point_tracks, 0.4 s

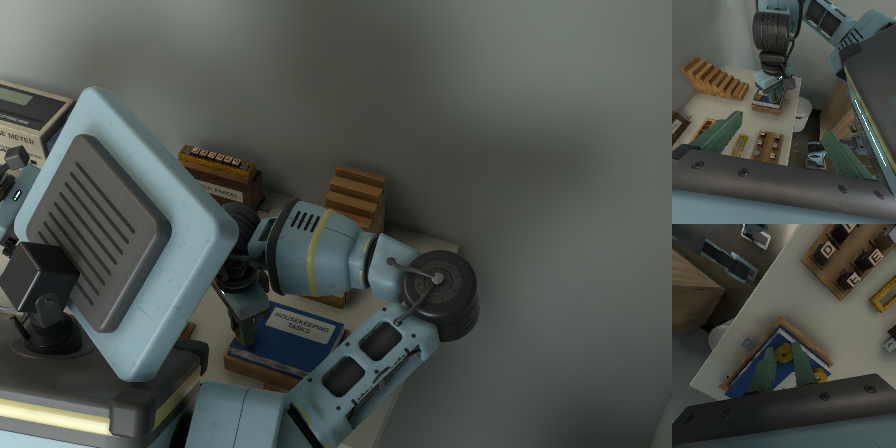R -144 164 1550, 1 71 71, -52 -60 61, 23. L -363 24 1434, 82 51 26, -31 77 -56, 110. Base. Camera 1295, 0 -70 -71
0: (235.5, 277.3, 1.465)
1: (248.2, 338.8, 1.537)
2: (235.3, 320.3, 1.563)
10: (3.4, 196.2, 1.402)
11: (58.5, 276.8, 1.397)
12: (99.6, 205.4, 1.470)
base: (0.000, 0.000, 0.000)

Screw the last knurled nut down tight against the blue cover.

0: (235.8, 277.7, 1.466)
1: (237.3, 337.9, 1.539)
2: (246.2, 322.1, 1.561)
10: (3.7, 196.3, 1.402)
11: (58.7, 276.9, 1.397)
12: (99.8, 205.6, 1.470)
